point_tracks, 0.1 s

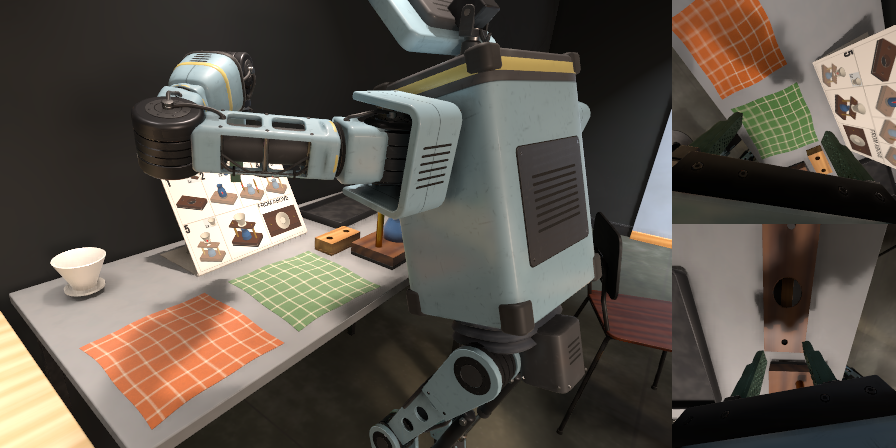R 310 -113 1430, -4 93 35, 91 18 -38, 50. L -221 -122 910, -4 93 37, -17 -37 91, 110. Base. Camera 531, 4 -93 -36
0: (427.4, 156.9, 1.387)
1: (413.5, 189.3, 1.443)
2: (433.3, 192.4, 1.416)
10: (233.3, 113.2, 0.866)
11: (237.5, 161.7, 0.969)
12: (234.5, 176.1, 0.850)
base: (0.000, 0.000, 0.000)

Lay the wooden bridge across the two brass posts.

0: (429.8, 163.0, 1.420)
1: (416.6, 193.8, 1.482)
2: (434.7, 198.0, 1.444)
10: (233.2, 113.6, 0.866)
11: (237.5, 162.1, 0.969)
12: (234.4, 176.4, 0.850)
